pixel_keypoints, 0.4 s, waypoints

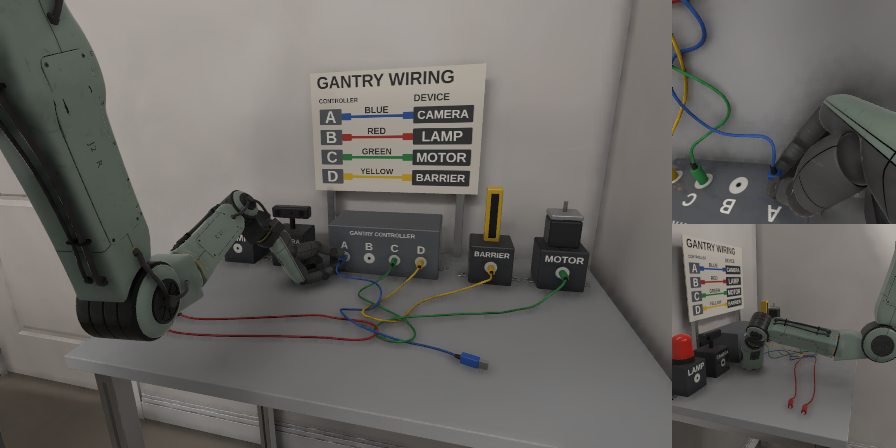R 2 84 948, 90 -6 44, -5 97 22, 0, tips 21 44 148, 22 69 151, 8 54 76, -14 52 68. Base. Camera 398, -3 -96 -29

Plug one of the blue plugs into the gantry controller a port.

R453555494501546499500558499t500499500i500500500m500500500r500500500
